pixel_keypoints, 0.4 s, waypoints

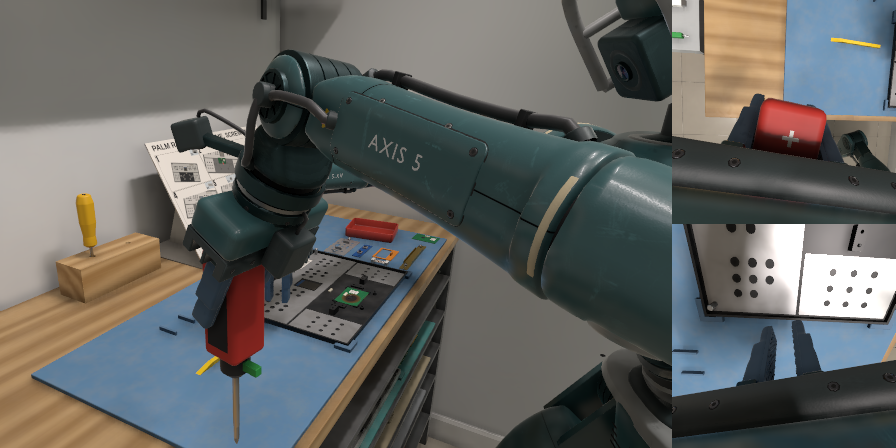R -101 121 816, -4 94 33, 99 9 -14, 19. L -100 71 437, -40 75 53, 58 -24 78, 42. Base. Camera 458, 5 -94 -33

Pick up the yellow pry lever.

R391544386383643400403655383 L435462499412596491370627508 B500500500
